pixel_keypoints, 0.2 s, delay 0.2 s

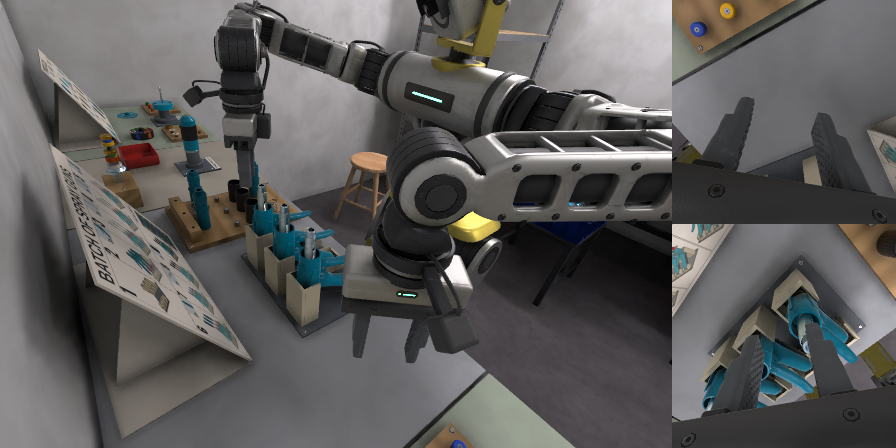R -165 -91 622, -8 83 55, -8 -56 83, 35. L 55 136 370, -8 83 56, -99 -10 0, 48. Base. Camera 497, 8 -83 -56

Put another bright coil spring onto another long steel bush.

R373330634380425626381409616 L569559501518676500578685500 B500500500
